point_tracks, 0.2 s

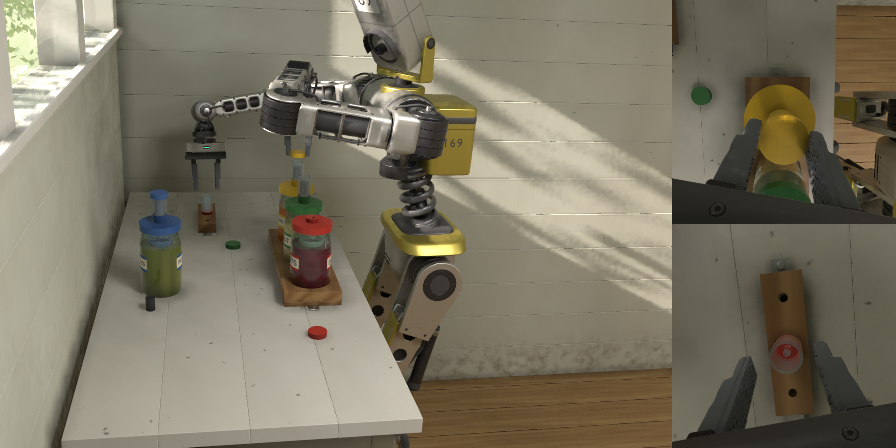R -369 -112 2095, 2 99 10, -96 5 -29, 50. L -97 -188 1872, -4 81 58, 100 7 -3, 39. Base. Camera 750, 5 -94 -34
0: (203.9, 141.6, 2.083)
1: (217.9, 183.4, 2.105)
2: (193.4, 184.3, 2.085)
10: (297.5, 106.7, 1.803)
11: (308.6, 150.1, 1.871)
12: (285.7, 148.6, 1.873)
base: (0.000, 0.000, 0.000)

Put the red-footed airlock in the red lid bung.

0: (203.7, 147.0, 2.089)
1: (217.6, 188.7, 2.111)
2: (193.2, 189.6, 2.091)
10: (297.5, 109.8, 1.806)
11: (306.5, 152.9, 1.874)
12: (287.6, 151.6, 1.876)
